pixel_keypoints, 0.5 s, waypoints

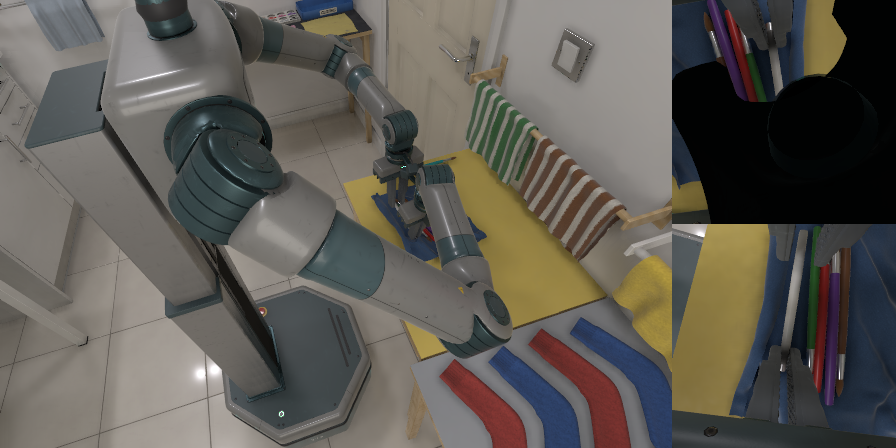R 224 25 1056, 1 47 88, 91 -38 19, 8. L 178 -69 1092, 9 63 77, -91 37 -19, 21. Base. Camera 1641, -9 -63 -77

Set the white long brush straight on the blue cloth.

R585480500574514501580510499 L561425512 B500500500
